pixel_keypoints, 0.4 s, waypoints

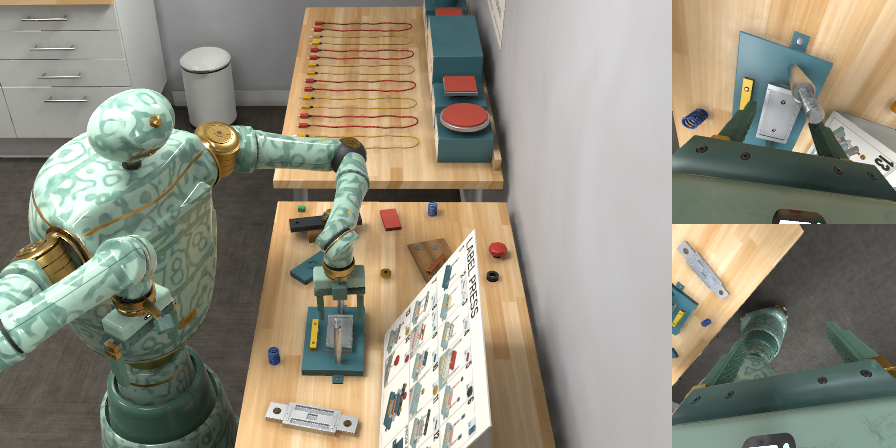R -316 223 1374, 3 79 61, -55 52 -65, 110. L 11 199 1831, 4 80 60, 100 -4 -1, 74. Base. Camera 2147, -3 -79 -61

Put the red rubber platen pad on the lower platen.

R301618500 L521523487535576497506594481 B500500501
